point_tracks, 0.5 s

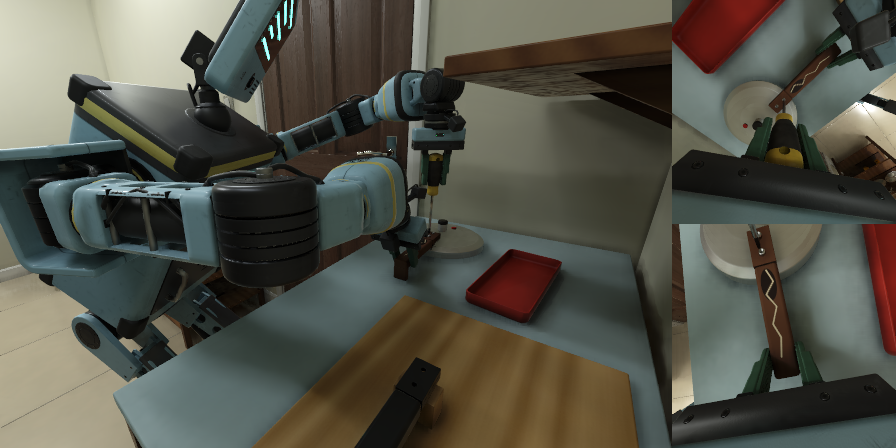R 158 79 682, 32 70 64, 78 18 -59, 32. L 238 -108 730, 3 94 35, -99 -1 11, 33. Base. Camera 349, -3 -94 -33
0: (393.9, 220.4, 0.606)
1: (394.1, 255.0, 0.698)
2: (415.0, 260.6, 0.667)
10: (437.4, 127.1, 0.688)
11: (421.6, 178.8, 0.733)
12: (444.0, 178.7, 0.727)
base: (0.000, 0.000, 0.000)

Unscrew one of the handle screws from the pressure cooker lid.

0: (393.9, 220.4, 0.606)
1: (400.2, 256.7, 0.688)
2: (408.3, 258.8, 0.677)
10: (437.0, 127.0, 0.690)
11: (430.5, 178.0, 0.740)
12: (435.2, 179.5, 0.722)
